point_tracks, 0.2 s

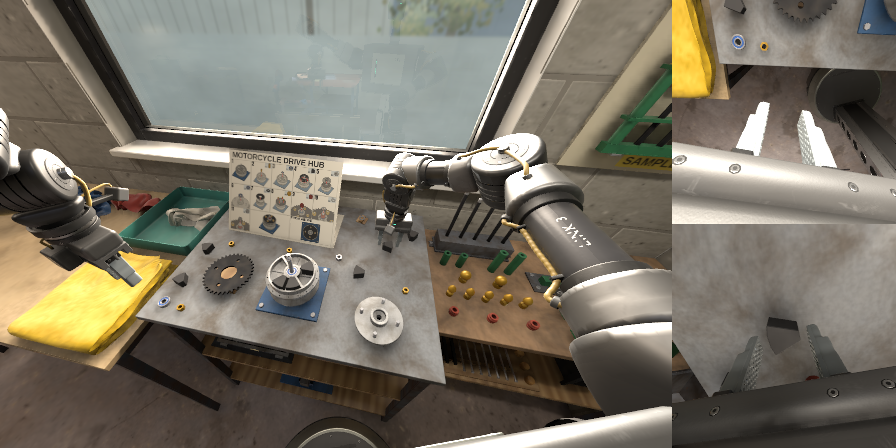R 184 63 785, 0 74 68, -99 -10 11, 50. L -405 99 430, 0 74 68, 93 25 -27, 33. Base. Head -7 43. Camera 615, 0 -74 -68
0: (393.5, 215.0, 0.703)
1: (397.6, 242.1, 0.781)
2: (377.4, 239.9, 0.788)
10: (75.1, 229.7, 0.349)
11: (133.5, 278.9, 0.423)
12: (115.0, 270.3, 0.437)
base: (0.000, 0.000, 0.000)
head: (-0.123, 0.745)

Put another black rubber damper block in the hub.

0: (393.2, 216.2, 0.707)
1: (397.3, 243.1, 0.784)
2: (377.2, 240.9, 0.792)
10: (74.9, 229.8, 0.349)
11: (133.4, 279.0, 0.423)
12: (114.9, 270.3, 0.437)
